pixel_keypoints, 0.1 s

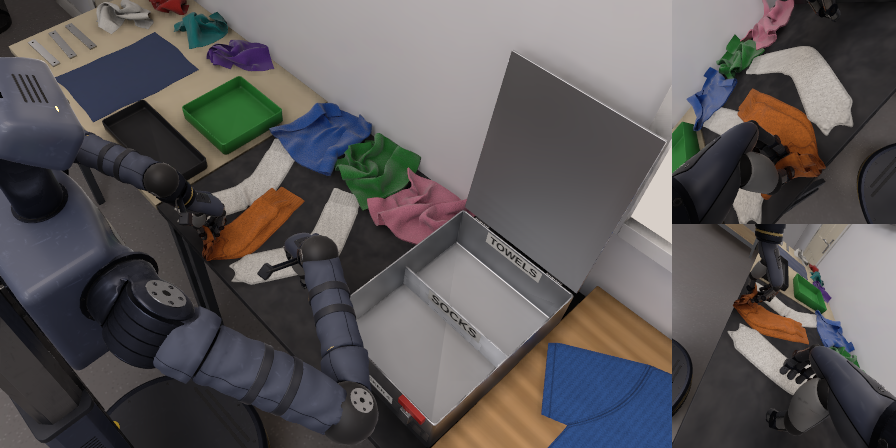R -80 103 1385, 2 61 79, -37 -73 57, 53, tips 15 13 124, 21 81 125, 4 81 125, -12 81 122, -27 82 109. L -307 25 1516, -18 68 71, -87 23 -44, 3, tips 15 -39 124, 22 -57 126, 4 -57 125, -12 -51 122, -28 -53 109. Base. Camera 2062, -1 -61 -79

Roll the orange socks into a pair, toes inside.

R459521500468586501458552499t500500500i500500500m500499500r500500499l500499500 L380460503374514503380512501t501487495i498509497m500503499r500500500l500500500 B500500500
